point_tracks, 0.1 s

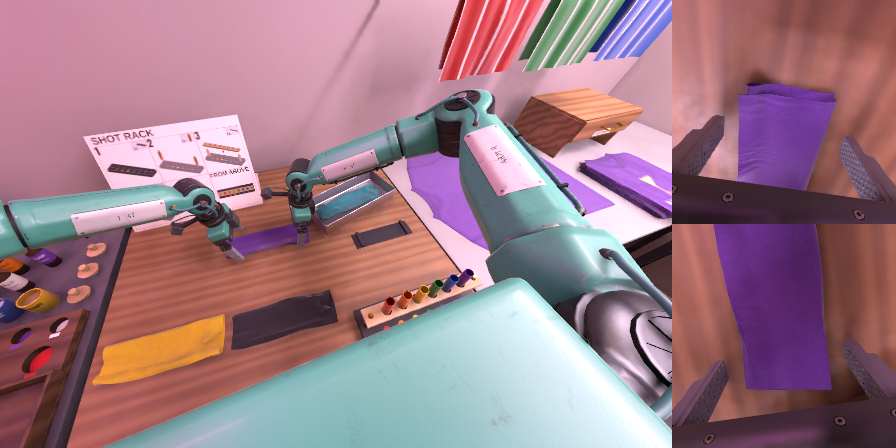R -125 17 728, -18 68 72, -29 -73 62, 108. L -303 55 696, 16 58 80, -29 -75 60, 108. Base. Camera 1419, 0 -64 -77
0: (298.6, 200.7, 0.642)
1: (300.1, 243.8, 0.688)
2: (293.1, 214.4, 0.767)
10: (214.9, 217.6, 0.601)
11: (237.1, 225.4, 0.735)
12: (238.1, 258.1, 0.658)
base: (0.000, 0.000, 0.000)

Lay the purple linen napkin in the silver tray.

0: (298.4, 202.7, 0.648)
1: (299.9, 245.3, 0.694)
2: (292.9, 215.9, 0.773)
10: (215.7, 219.9, 0.606)
11: (237.4, 227.2, 0.740)
12: (238.7, 259.8, 0.664)
